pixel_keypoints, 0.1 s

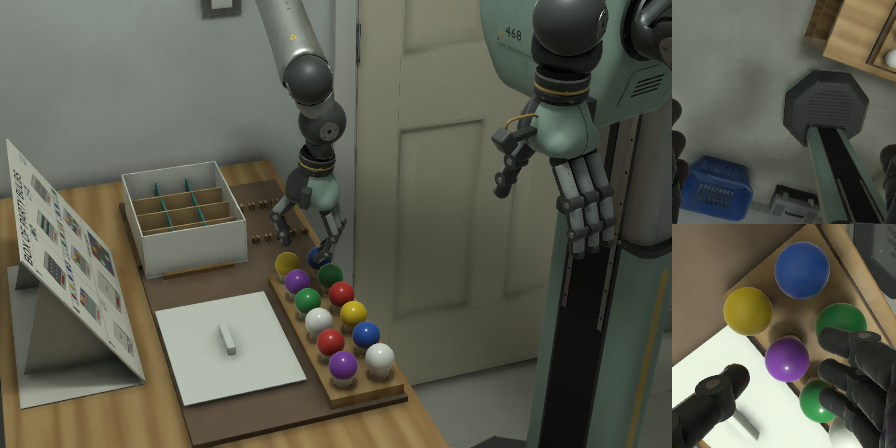R -53 33 1671, -14 84 53, 96 24 -13, 46, tips 0 -33 145, 23 31 146, 0 31 147, -23 31 146. L 246 -14 1141, 0 86 51, -55 -42 72, 126, tips 0 76 145, 23 -74 147, 0 -74 147, -23 -74 147. Base. Camera 1014, 0 -86 -51

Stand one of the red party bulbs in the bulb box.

R501453482469538479509550484t500500500m500500500r500500500 L719341499 B500500500
